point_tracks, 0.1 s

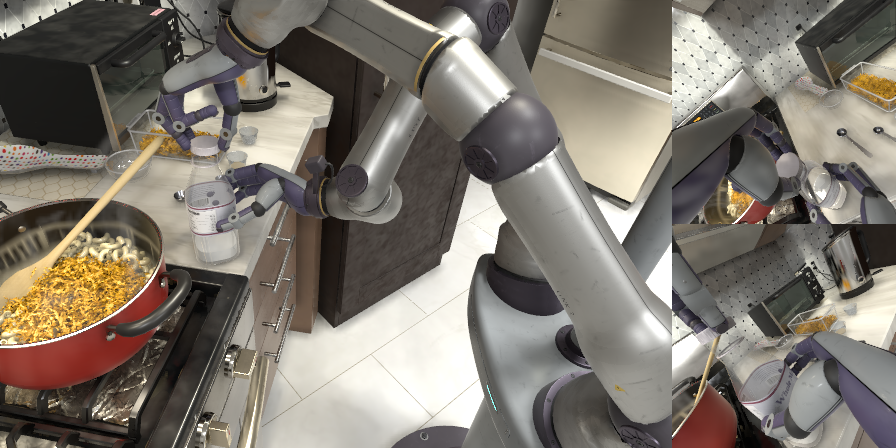R -185 -27 788, -89 44 -6, -35 -61 71, 62, tips 17 8 137, 26 87 138, 6 87 137, -15 85 133. L -187 -121 701, -8 78 62, 99 14 -5, 34, tips 18 -26 137, 25 -77 138, 5 -76 138, -11 -28 70. Camera 579, 6 -77 -64
0: (286.6, 173.5, 0.796)
1: (224.1, 221.9, 0.759)
2: (214.5, 191.6, 0.817)
3: (0.017, 0.008, 0.137)
4: (0.026, 0.087, 0.138)
5: (0.006, 0.087, 0.137)
6: (-0.015, 0.085, 0.133)
10: (195.3, 54.4, 0.627)
11: (222.4, 140.4, 0.700)
12: (185.5, 135.6, 0.703)
13: (0.018, -0.026, 0.137)
14: (0.025, -0.077, 0.138)
15: (0.005, -0.076, 0.138)
16: (-0.011, -0.028, 0.070)

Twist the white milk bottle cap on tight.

0: (286.4, 173.5, 0.795)
1: (222.9, 219.1, 0.764)
2: (215.0, 194.2, 0.812)
3: (0.016, 0.017, 0.137)
4: (0.027, 0.083, 0.138)
5: (0.005, 0.084, 0.136)
6: (-0.015, 0.084, 0.133)
10: (194.8, 56.0, 0.625)
11: (217.1, 140.7, 0.700)
12: (190.6, 137.0, 0.703)
13: (0.017, -0.046, 0.132)
14: (0.024, -0.068, 0.135)
15: (0.005, -0.066, 0.134)
16: (-0.011, -0.028, 0.071)
